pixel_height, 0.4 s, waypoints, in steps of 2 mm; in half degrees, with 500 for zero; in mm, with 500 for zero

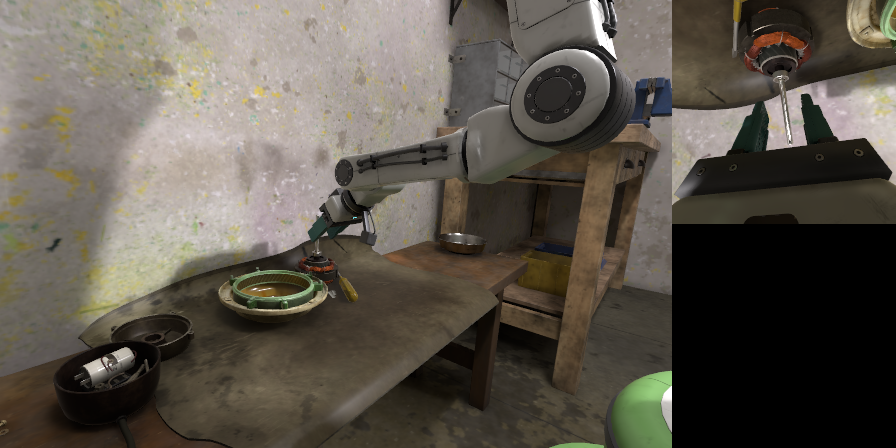R -23 188 819, -51 65 56, -75 0 -67, 43. Camera 766, 1 20 98, 100 -3 0

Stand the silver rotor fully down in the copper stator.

R337218310500500500518
